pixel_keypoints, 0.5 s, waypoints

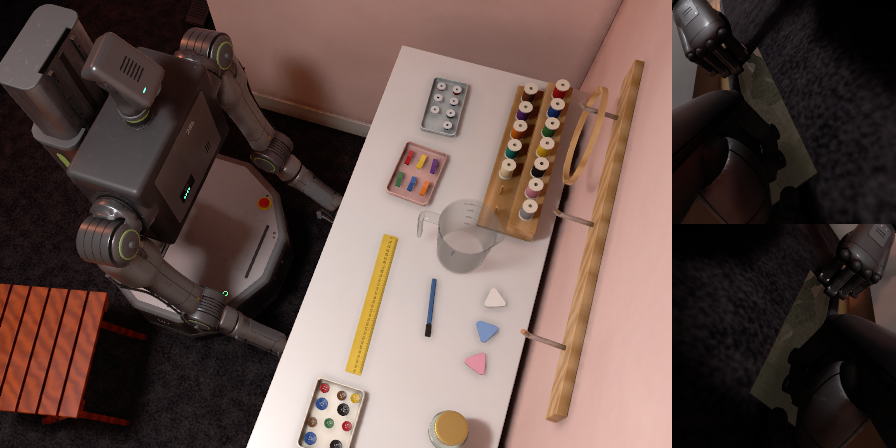R -59 374 2255, 24 46 85, 34 -87 37, 1, tips 22 27 127, 23 39 94, 7 52 89, -12 48 79, -25 46 71. L 26 148 2347, 25 44 86, 34 -88 35, 3, tips 20 -25 128, 24 -39 94, 7 -52 88, -12 -48 79, -26 -46 71. Camera 2208, -5 -40 -92

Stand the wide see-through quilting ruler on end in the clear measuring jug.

R472644499481664500483659499t498501501i500500500m500500500r500500499l500500501 L497543498505562497504567499t499496500i500500501m500500500r500500501l500500499
